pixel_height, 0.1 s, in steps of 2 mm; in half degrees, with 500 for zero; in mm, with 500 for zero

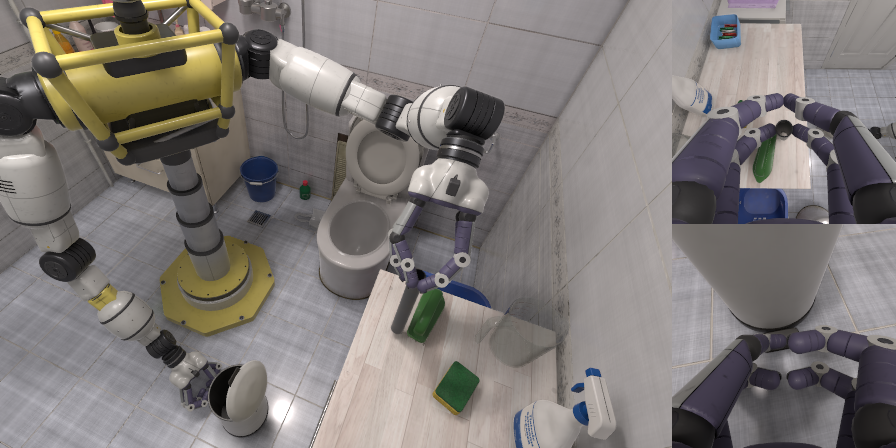R -408 1666 455, 60 70 -38, -53 0 -85, 0, tips 0 -7 234, 29 18 173, -29 18 173, -29 -18 173. L 204 596 393, -25 70 -67, -93 1 37, 0, tips 29 10 234, 29 -13 234, -29 -25 234, -29 27 234. Camera 1701, 5 75 66, 100 -6 0

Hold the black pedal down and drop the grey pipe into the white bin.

R216395016500500500505t499490503i500501501m500500500r500500500 L422263562501501501500t500498499i500503499m500504499r500496499
